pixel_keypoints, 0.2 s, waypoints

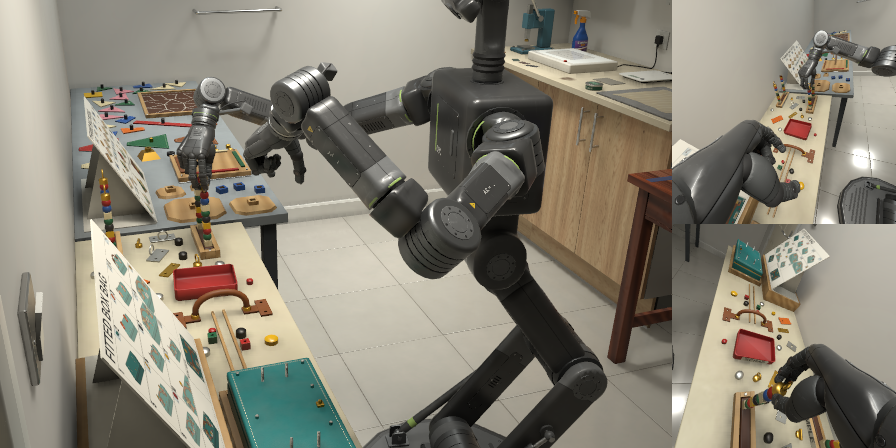R -319 -98 1781, -1 93 38, -22 37 -90, 13, tips 16 31 124, 23 59 126, 6 59 125, -10 43 56, -22 42 51. L -92 -89 1312, 22 71 67, 84 20 -50, 29, tips 15 -16 124, 15 -78 125, 6 -44 74, -10 -41 66, -22 -39 59. Base. Camera 826, 1 -91 -41

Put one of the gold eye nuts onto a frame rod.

R365370501370439498366443504t502513496i499491497m501496498r500500500l501499501 L429342501460427499436419502t500500500i500500500m500500499r500500500l500500500 B500500500
